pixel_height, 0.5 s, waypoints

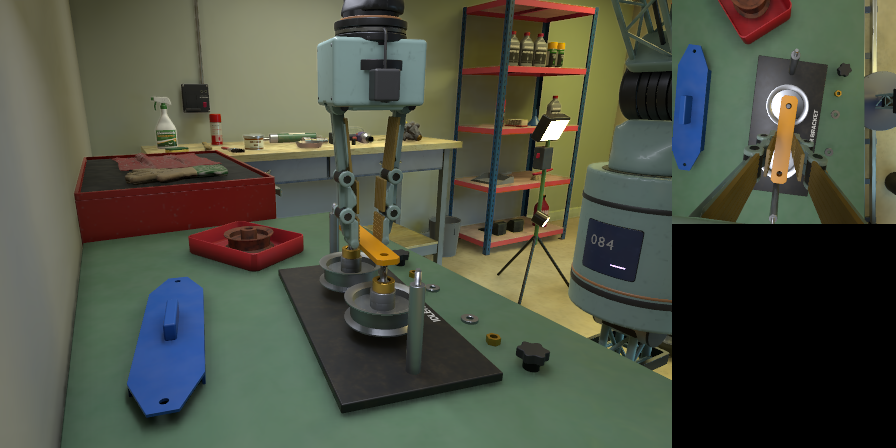R 42 175 595, 0 100 0, 96 0 28, 29. Camera 314, 0 28 96, 100 0 0

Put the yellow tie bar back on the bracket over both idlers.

R365242115500500500471
